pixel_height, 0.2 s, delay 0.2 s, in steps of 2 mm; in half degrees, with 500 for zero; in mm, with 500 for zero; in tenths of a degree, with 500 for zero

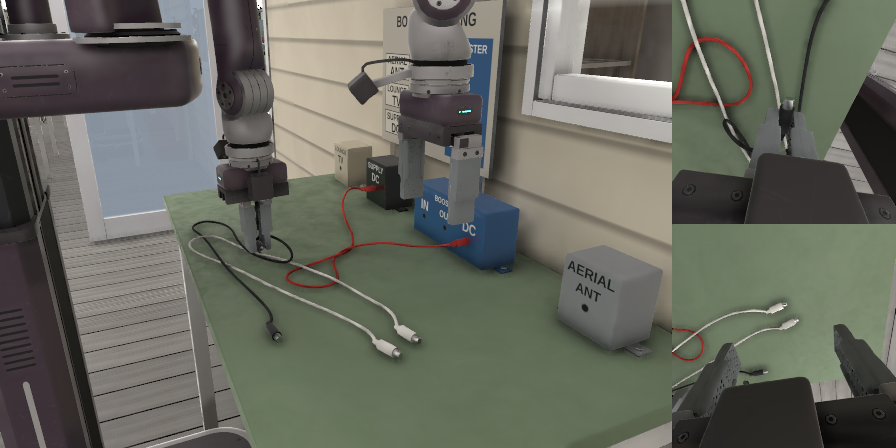R 111 192 589, 0 100 -1, 39 -1 -92, 94. L -127 308 753, 1 100 -1, -89 0 -45, 12. Base. Camera 1145, -1 35 94, 100 2 0

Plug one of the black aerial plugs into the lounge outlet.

R437201475501500500500 L258242418501500500488 B500499500
